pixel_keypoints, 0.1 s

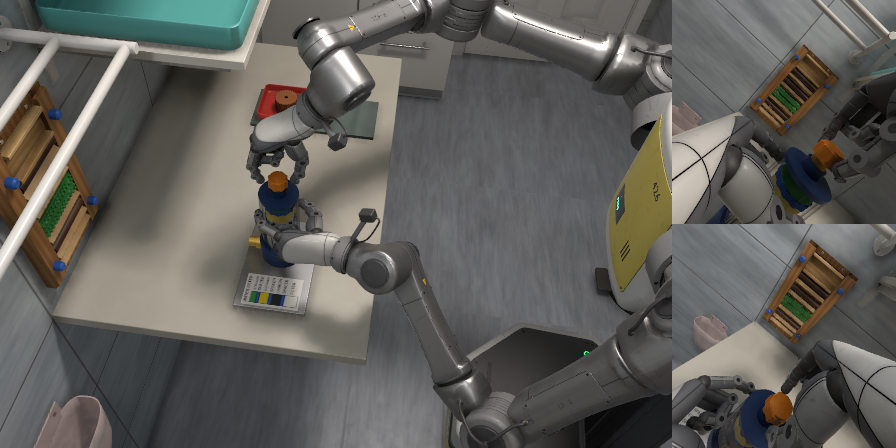R -103 -82 1085, -3 62 79, -100 -5 0, 26, tips 14 21 134, 16 81 136, 6 47 80, -11 44 72. L -100 -27 1132, -38 -59 71, 92 -30 25, 45, tips 12 -9 134, 17 -91 135, 7 -49 67, -11 -47 60. Camera 1033, 3 -62 -79

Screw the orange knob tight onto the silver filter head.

R438355501452430501431431499t501507501i500492500m500500500r500500500 L467537500457471499432483502t499479498i501519498m500501501r500500500
